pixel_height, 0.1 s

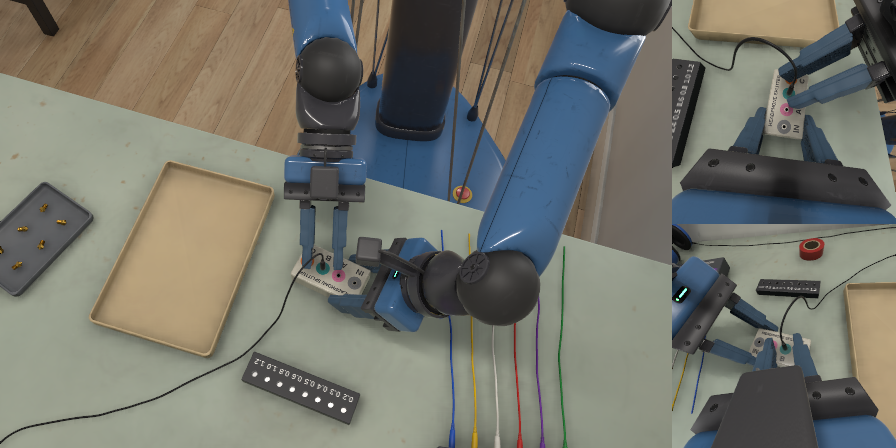R -12 653 270, -3 58 -82, -100 0 4, 26. L 25 677 245, -58 76 28, 44 0 90, 49. Camera 697, 1 90 44, 100 -1 0

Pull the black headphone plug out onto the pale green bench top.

R322257045500500500474 L351283020500500500490
